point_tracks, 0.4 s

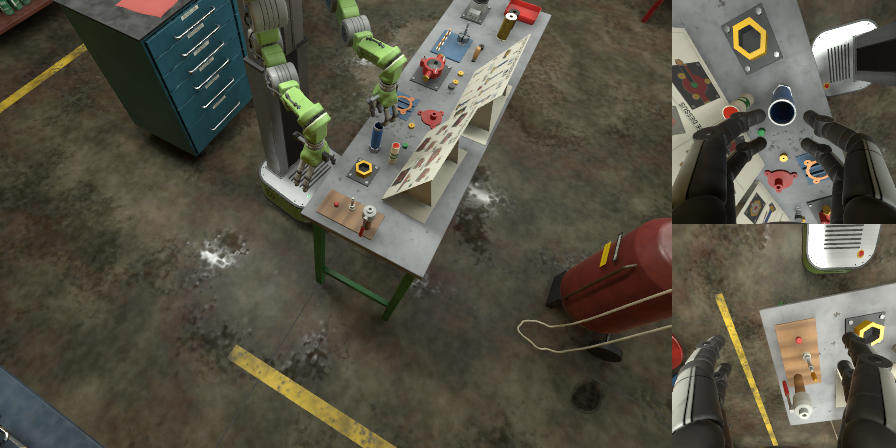R -69 -177 1274, -3 46 89, 64 -67 37, 126, tips 18 -74 147, 18 74 147, -18 74 147, -18 -74 147. L 175 -412 1433, -3 46 89, -57 -74 36, 41, tips 18 29 146, 18 -28 147, -18 -28 147, -18 29 147. Base. Camera 1261, 3 -47 -88
0: (314.0, 148.6, 1.168)
1: (300.3, 184.7, 1.247)
2: (328.4, 158.1, 1.301)
3: (0.018, -0.074, 0.147)
4: (0.018, 0.074, 0.147)
5: (-0.018, 0.074, 0.147)
6: (-0.018, -0.074, 0.147)
10: (385.2, 91.7, 1.326)
11: (375.7, 110.8, 1.444)
12: (385.5, 120.8, 1.422)
13: (0.018, 0.029, 0.146)
14: (0.018, -0.028, 0.147)
15: (-0.018, -0.028, 0.147)
16: (-0.018, 0.029, 0.147)
base: (0.000, 0.000, 0.000)

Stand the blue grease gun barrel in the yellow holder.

0: (314.0, 148.4, 1.168)
1: (300.3, 184.4, 1.247)
2: (328.5, 157.9, 1.301)
10: (383.6, 95.5, 1.334)
11: (374.5, 114.2, 1.452)
12: (383.7, 124.5, 1.429)
14: (0.018, -0.029, 0.147)
15: (-0.018, -0.029, 0.147)
